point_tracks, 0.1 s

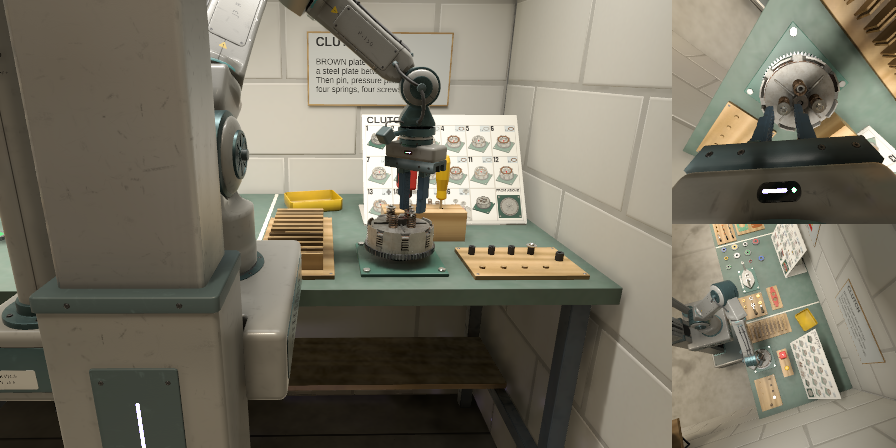R 151 -38 929, 0 95 31, -73 -22 65, 28. Base. Camera 1155, 1 -95 -31
0: (414.9, 142.9, 0.891)
1: (422.0, 206.3, 0.913)
2: (401.5, 201.6, 0.945)
base: (0.000, 0.000, 0.000)

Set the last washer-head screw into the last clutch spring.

0: (431.3, 141.7, 0.894)
1: (438.2, 205.1, 0.915)
2: (416.6, 200.2, 0.948)
